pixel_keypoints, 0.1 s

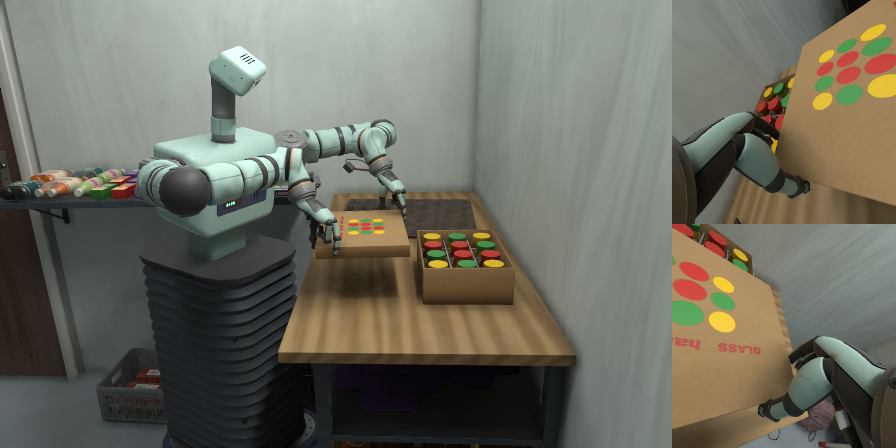R -24 53 1174, 4 95 30, 68 20 -71, 38, tips 11 5 104, 12 72 105, 5 38 52. L 149 -25 1383, 4 95 31, -68 -20 70, 38, tips 11 -4 104, 12 -73 106, 5 -37 53. Base. Camera 546, -4 -95 -31

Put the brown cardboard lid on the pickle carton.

R489455500485530495498536504t502507500i501492500m500500500 L559417499552482495564487503t502493500i502505500m500500500 B500500500
